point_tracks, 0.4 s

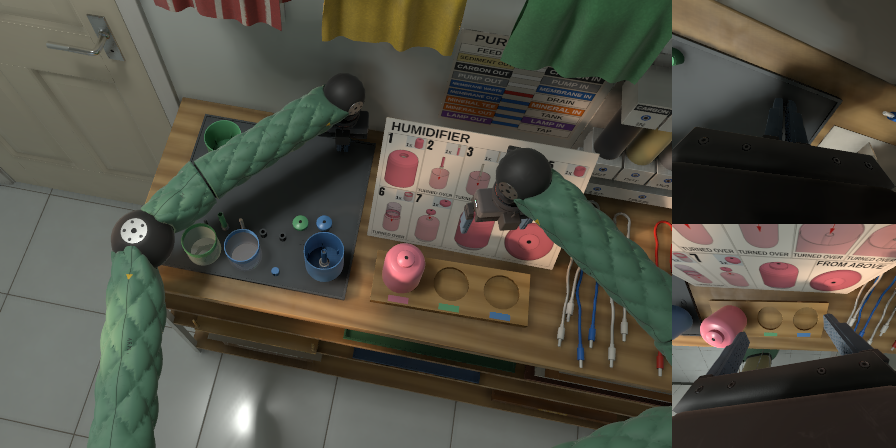R 306 1 1215, 0 39 92, 100 -7 3, 104. L 16 -187 1496, 0 39 92, 100 6 -2, 6. Base. Camera 1330, 0 -39 -92
0: (508.6, 197.0, 1.104)
1: (460.9, 225.7, 1.213)
2: (524.3, 221.3, 1.217)
10: (342.6, 116.9, 1.385)
11: (347.2, 144.9, 1.495)
12: (336.4, 144.3, 1.496)
base: (0.000, 0.000, 0.000)

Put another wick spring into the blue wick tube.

0: (508.5, 197.2, 1.104)
1: (460.8, 225.9, 1.212)
2: (524.3, 221.5, 1.216)
10: (338.7, 128.4, 1.314)
11: (342.6, 156.8, 1.424)
12: (333.8, 156.4, 1.424)
